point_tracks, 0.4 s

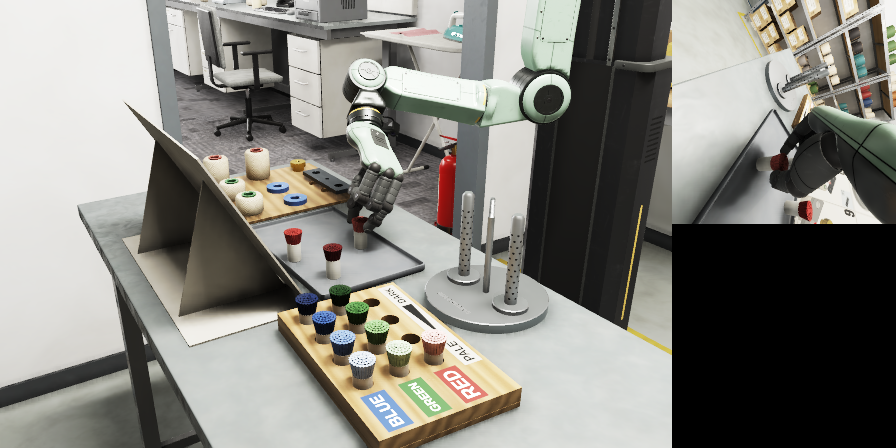R 45 -10 1145, -36 92 12, 50 31 -81, 15, tips 20 33 149, 21 82 150, 8 52 90, -13 48 79. Camera 504, -2 -92 -40
0: (385.7, 154.1, 1.130)
1: (355.3, 214.5, 1.159)
2: (365.9, 220.5, 1.131)
3: (0.020, 0.033, 0.149)
4: (0.021, 0.082, 0.150)
5: (0.008, 0.052, 0.090)
6: (-0.013, 0.048, 0.079)

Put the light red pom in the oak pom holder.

0: (386.0, 155.2, 1.131)
1: (356.1, 215.8, 1.159)
2: (365.5, 221.1, 1.133)
3: (0.019, 0.036, 0.148)
4: (0.020, 0.079, 0.150)
5: (0.008, 0.053, 0.090)
